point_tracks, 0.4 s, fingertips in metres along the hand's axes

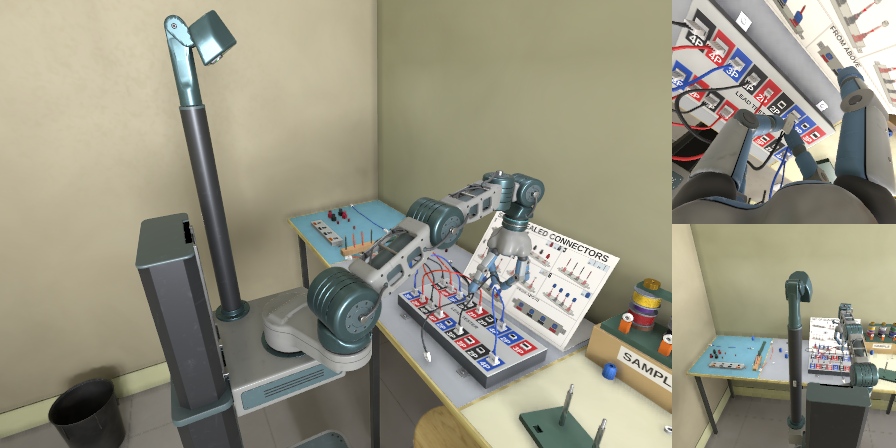R 449 157 997, -5 93 36, 40 35 -84, 8, tips 0 -13 157, 97 0 156, 0 14 157, -97 0 156. Base. Camera 731, -5 -91 -40
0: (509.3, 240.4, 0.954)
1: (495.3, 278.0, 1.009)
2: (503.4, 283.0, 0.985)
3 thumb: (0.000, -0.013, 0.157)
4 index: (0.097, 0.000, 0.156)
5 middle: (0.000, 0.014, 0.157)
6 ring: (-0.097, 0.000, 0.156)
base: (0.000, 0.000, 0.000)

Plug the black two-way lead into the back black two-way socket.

0: (509.7, 265.5, 0.991)
1: (490.3, 302.2, 1.031)
2: (495.8, 306.0, 1.014)
3 thumb: (0.000, -0.007, 0.154)
5 middle: (0.000, 0.004, 0.153)
